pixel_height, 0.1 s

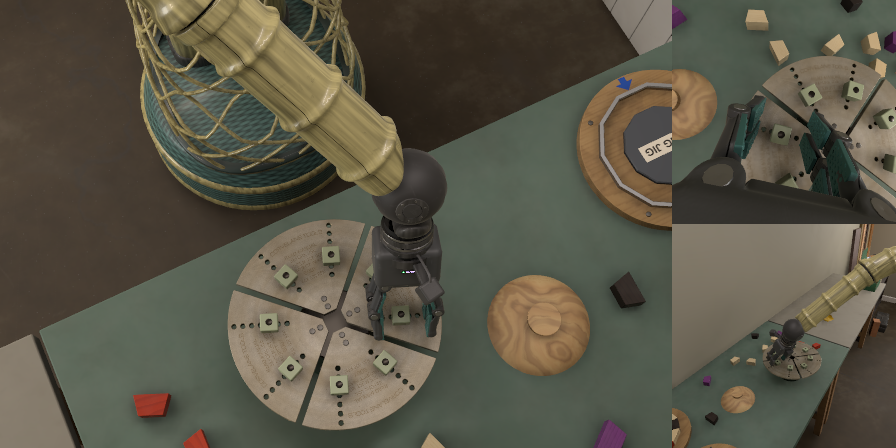R 91 1149 257, 3 89 -46, -100 0 -6, 56. Camera 1290, 0 95 32, 100 0 0

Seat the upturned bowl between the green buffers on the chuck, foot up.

R409312159500496500500
